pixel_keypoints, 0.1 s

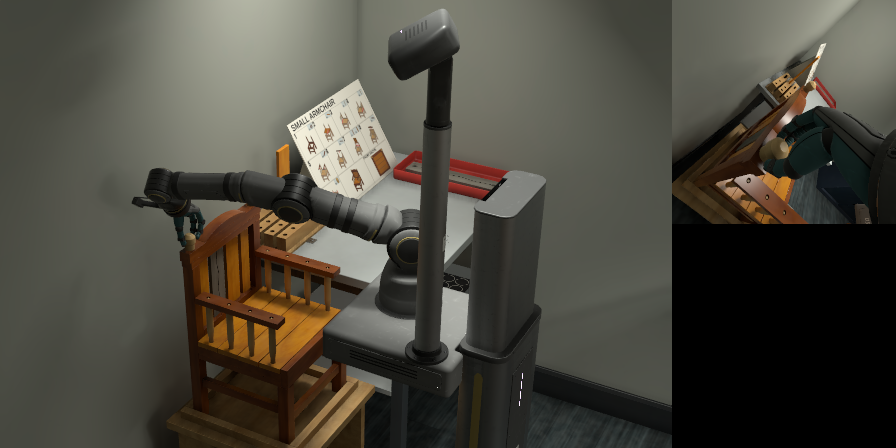R -348 32 2592, 0 88 47, 46 -42 78, 30, tips 13 18 105, 18 60 105, 3 60 105. Base. Camera 1782, 0 -88 -47

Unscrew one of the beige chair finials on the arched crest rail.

R351452500349525501358514498t500505499i500497500m500496500 B500500500
